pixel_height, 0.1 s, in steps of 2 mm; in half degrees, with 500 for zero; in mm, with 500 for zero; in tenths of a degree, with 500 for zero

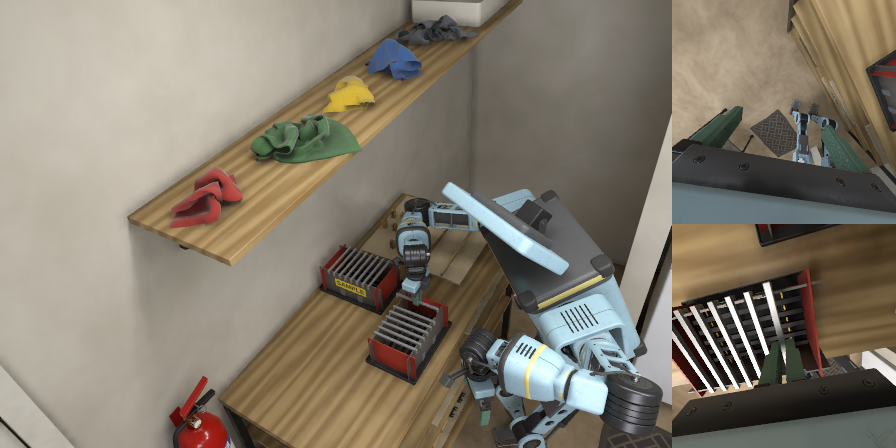R 102 1305 1195, -1 100 0, 56 0 83, 7. L 198 1190 733, 0 100 0, -11 0 99, 110. Base. Camera 2275, -8 62 78, 99 14 0

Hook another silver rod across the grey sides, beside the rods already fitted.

R416301483500500500493 L475398542 B500500500
